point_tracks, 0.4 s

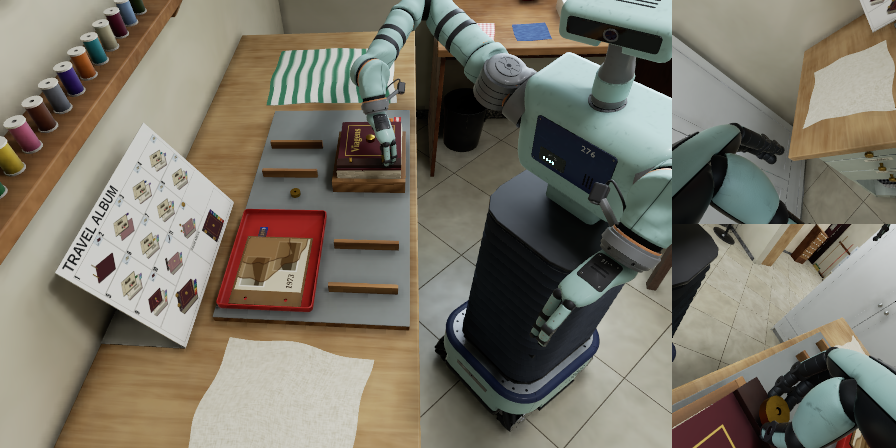R 125 -164 1180, 8 65 76, 20 73 -65, 17, tips 10 25 104, 21 55 105, 4 54 104. L 309 123 651, 8 66 75, 82 -47 32, 81, tips 13 10 103, 18 -89 104, 3 -90 105. Base. Camera 1798, -8 -66 -75
0: (385.5, 116.7, 1.089)
1: (383.6, 151.6, 1.192)
2: (387.6, 161.4, 1.168)
3: (0.010, 0.025, 0.104)
4: (0.021, 0.055, 0.105)
5: (0.004, 0.054, 0.104)
10: (591.0, 261.3, 0.561)
11: (587.0, 294.8, 0.667)
12: (537.3, 334.0, 0.635)
13: (0.013, 0.010, 0.103)
14: (0.018, -0.089, 0.104)
15: (0.003, -0.090, 0.105)
base: (0.000, 0.000, 0.000)

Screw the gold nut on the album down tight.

0: (386.2, 116.1, 1.089)
1: (386.8, 153.4, 1.186)
2: (384.9, 159.5, 1.172)
3: (0.017, 0.048, 0.095)
4: (0.018, 0.042, 0.102)
5: (0.004, 0.046, 0.101)
10: (590.8, 261.2, 0.561)
11: (586.8, 294.8, 0.667)
12: (537.1, 334.0, 0.635)
